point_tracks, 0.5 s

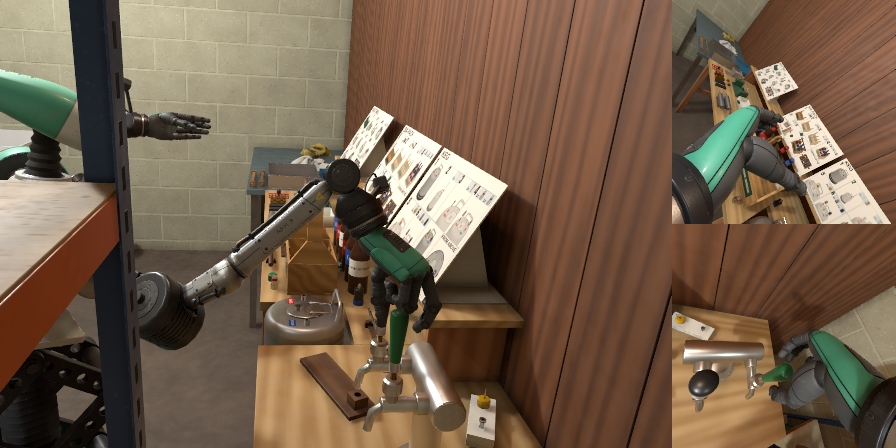R 96 136 794, -7 95 31, 88 20 -43, 47, tips 15 16 124, 24 78 126, 7 78 126, -10 40 66, -22 39 60. L -370 -269 1444, 99 16 -3, -7 29 -96, 96, tips 15 12 123, 21 -106 124, 4 -106 125, -13 -107 122, -28 -104 102. Base. Camera 1494, 6 -95 -31
0: (408.0, 238.4, 0.757)
1: (378.6, 308.0, 0.809)
2: (420.5, 320.4, 0.780)
3: (0.015, 0.016, 0.124)
4: (0.024, 0.078, 0.126)
5: (0.007, 0.078, 0.126)
6: (-0.010, 0.040, 0.066)
7: (-0.022, 0.039, 0.060)
10: (155.2, 117.2, 1.447)
11: (191.4, 126.2, 1.388)
12: (205.1, 121.6, 1.499)
13: (0.015, 0.012, 0.123)
14: (0.021, -0.106, 0.124)
15: (0.004, -0.106, 0.125)
16: (-0.013, -0.107, 0.122)
17: (-0.028, -0.104, 0.102)
base: (0.000, 0.000, 0.000)

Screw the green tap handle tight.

0: (394.2, 180.7, 0.755)
1: (376.1, 259.5, 0.799)
2: (422.1, 261.7, 0.773)
3: (0.015, 0.014, 0.124)
4: (0.024, 0.079, 0.126)
5: (0.007, 0.079, 0.126)
7: (-0.021, 0.039, 0.060)
10: (155.1, 117.2, 1.447)
11: (191.3, 126.2, 1.388)
12: (205.0, 121.5, 1.499)
base: (0.000, 0.000, -0.001)
